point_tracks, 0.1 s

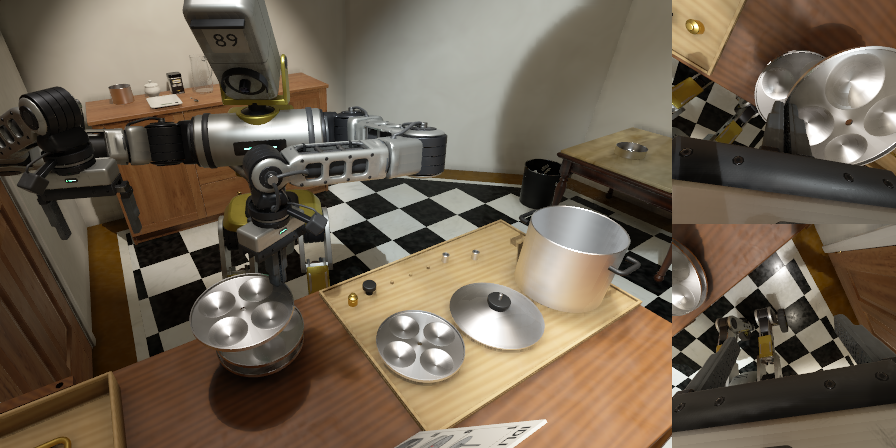R -417 8 693, 2 84 55, -99 9 -11, 110. L -104 94 699, 1 85 53, -61 42 -67, 4. Base. Camera 638, -2 -84 -55
0: (73.4, 165.2, 0.627)
1: (137.8, 224.0, 0.700)
2: (60.4, 230.8, 0.686)
10: (270.5, 218.2, 0.636)
11: (272.0, 279.1, 0.691)
12: (281.4, 272.3, 0.707)
base: (0.000, 0.000, 0.000)

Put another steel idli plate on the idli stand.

0: (73.4, 165.3, 0.627)
1: (137.7, 224.1, 0.700)
2: (60.3, 230.8, 0.686)
10: (277.8, 207.5, 0.670)
11: (278.3, 266.1, 0.725)
12: (285.7, 260.9, 0.739)
